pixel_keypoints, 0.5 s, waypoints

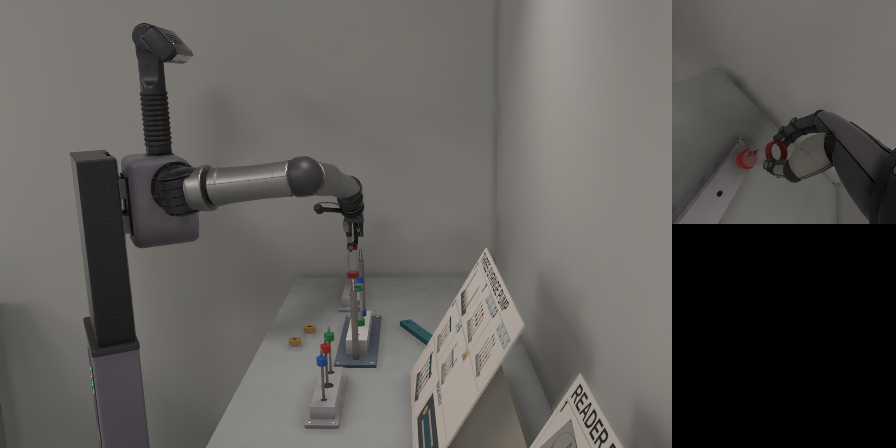R 44 60 1908, 4 98 21, 17 -21 96, 24, tips 12 20 104, 20 55 105, 5 56 105, -8 34 48. Base. Camera 604, -4 -98 -21

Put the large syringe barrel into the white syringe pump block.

R506464436508532440508529434t501512497i499494498m500495499r500502499 B500500500
